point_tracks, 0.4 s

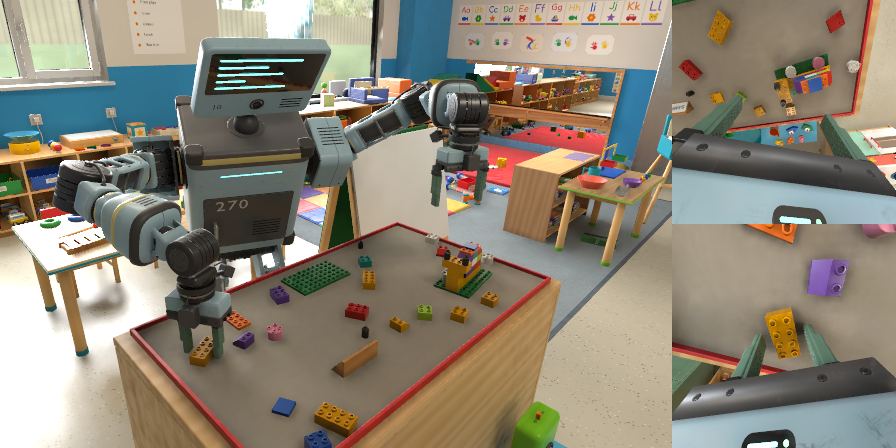R -260 243 893, -2 92 38, 97 11 -21, 54. L 288 -62 1084, -2 93 38, 93 -13 35, 110. Base. Camera 598, 2 -92 -38
0: (196.6, 294.2, 0.847)
1: (185.2, 344.0, 0.901)
2: (219.8, 350.5, 0.885)
10: (462.3, 147.0, 1.038)
11: (478.6, 194.1, 1.106)
12: (432.8, 200.0, 1.061)
base: (0.000, 0.000, 0.000)

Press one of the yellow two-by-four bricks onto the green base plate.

0: (196.6, 294.7, 0.847)
1: (194.4, 346.2, 0.897)
2: (210.3, 349.2, 0.889)
10: (462.3, 147.0, 1.038)
11: (478.6, 194.1, 1.106)
12: (432.8, 199.9, 1.061)
